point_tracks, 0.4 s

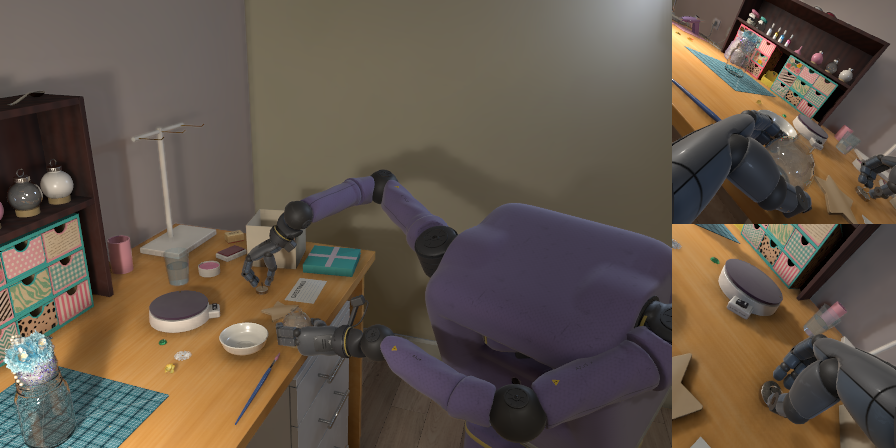R -192 145 1445, 0 94 35, -100 -3 9, 16, tips 17 24 105, 26 56 106, 7 56 106. L -84 223 1217, -45 -6 89, 88 -17 44, 61, tips 17 0 106, 26 -77 107, 7 -77 107. Camera 682, 0 -93 -36
0: (257.9, 236.2, 1.403)
1: (267.2, 279.9, 1.443)
2: (253.4, 279.3, 1.446)
3: (0.017, 0.024, 0.105)
4: (0.026, 0.056, 0.106)
5: (0.007, 0.056, 0.106)
10: (319.7, 339.5, 1.111)
11: (312.9, 321.3, 1.235)
12: (278.6, 330.5, 1.200)
13: (0.017, 0.000, 0.106)
14: (0.026, -0.077, 0.107)
15: (0.007, -0.077, 0.107)

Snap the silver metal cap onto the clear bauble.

0: (257.9, 239.3, 1.405)
1: (267.1, 282.7, 1.446)
2: (253.4, 282.2, 1.449)
3: (0.017, 0.023, 0.106)
10: (319.7, 339.4, 1.110)
11: (309.5, 322.2, 1.231)
12: (282.3, 329.5, 1.203)
13: (0.017, -0.011, 0.107)
14: (0.026, -0.071, 0.107)
15: (0.007, -0.075, 0.107)
